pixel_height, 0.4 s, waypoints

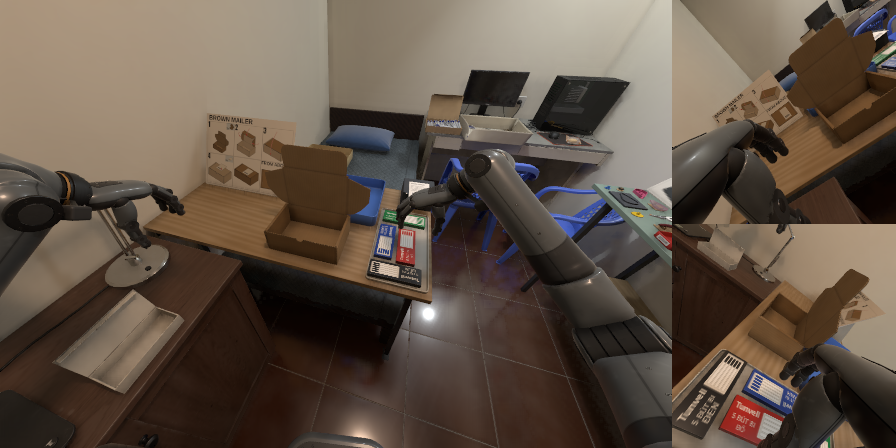R 229 424 460, 0 100 -1, -92 0 40, 75, tips 17 1 124, 28 91 125, 6 94 125, -17 93 121. L -370 316 351, 3 99 13, -22 13 -97, 75, tips 17 -1 124, 28 -92 125, 6 -94 125, -17 -93 121. Base. Head 5 42. Camera 555, 0 67 74, 100 0 0

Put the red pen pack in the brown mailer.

R411232073502484500486t500507500i500494500m500492500r501492500 L205211205518519494485t500486499i499506500m500506500r500506500 B500500500
